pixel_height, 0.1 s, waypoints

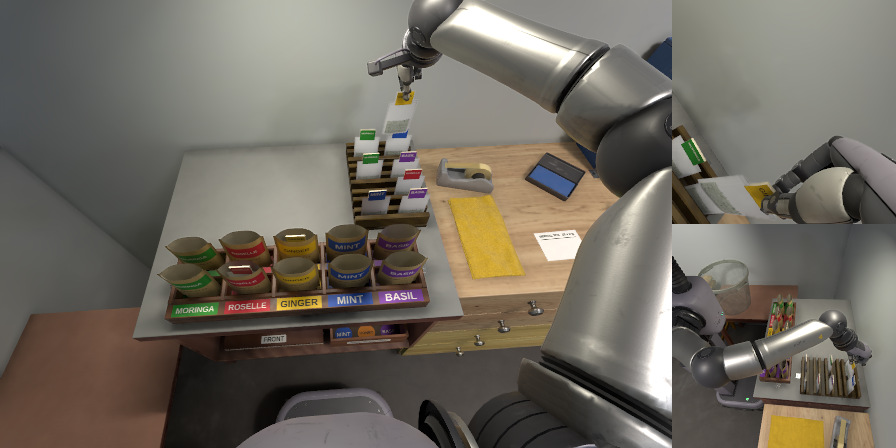R 136 365 542, 16 99 2, -10 0 99, 0, tips 12 35 105, 13 46 106, 5 37 59, -8 34 52. Base. Head -4 57. Camera 594, 0 84 54, 100 0 0

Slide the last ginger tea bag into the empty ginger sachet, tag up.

R384110248499503508501t501511496i502487495m500500497r500500497 B500500500 E503499
